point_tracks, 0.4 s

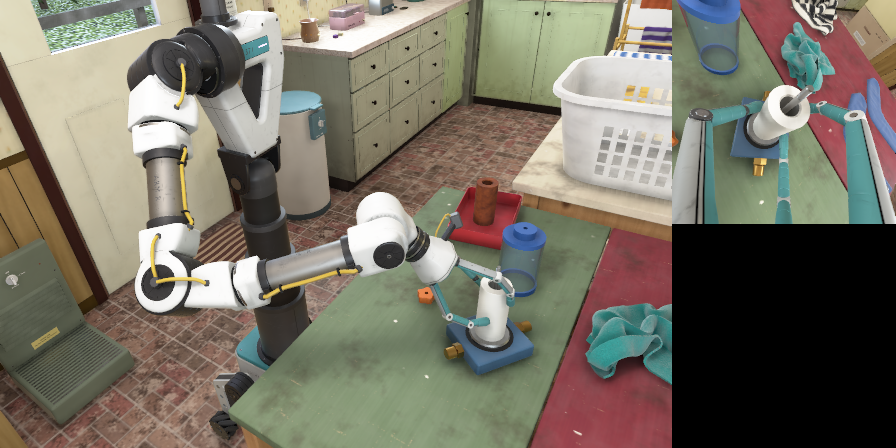R 296 152 900, 76 54 36, 2 54 -84, 57, tips 0 -41 199, 27 15 199, -28 15 199. Camera 771, -7 -83 -56
0: (449.8, 271.8, 0.857)
1: (487.4, 290.8, 0.933)
2: (499.5, 318.7, 0.868)
3: (0.000, -0.041, 0.199)
4: (0.027, 0.015, 0.199)
5: (-0.028, 0.015, 0.199)

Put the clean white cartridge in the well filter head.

0: (448.8, 277.8, 0.865)
1: (487.3, 298.7, 0.934)
2: (496.8, 321.2, 0.882)
3: (0.000, -0.018, 0.195)
4: (0.021, -0.001, 0.195)
5: (-0.019, -0.002, 0.195)
